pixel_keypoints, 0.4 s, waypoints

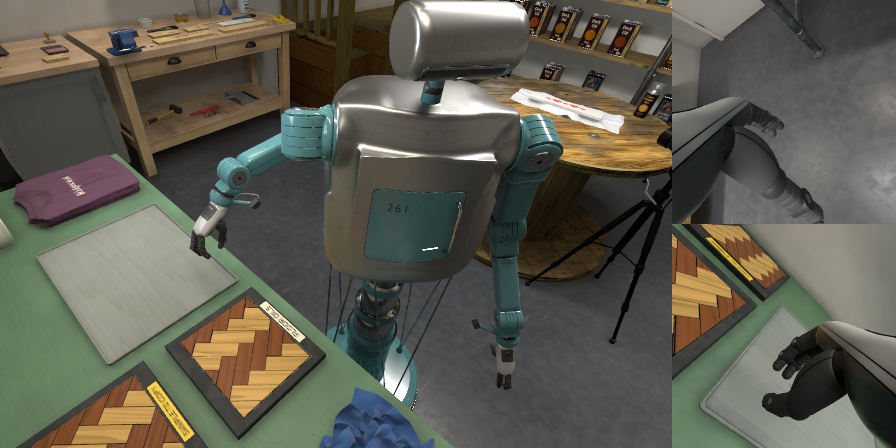R -339 69 1024, -7 75 66, -68 45 -58, 30, tips 15 24 124, 24 69 126, 6 69 125. L 522 460 1204, 16 46 87, -2 -88 47, 96, tips 15 12 123, 21 -106 124, 4 -106 125. Base. Camera 1680, 7 -75 -66

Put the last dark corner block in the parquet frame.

done
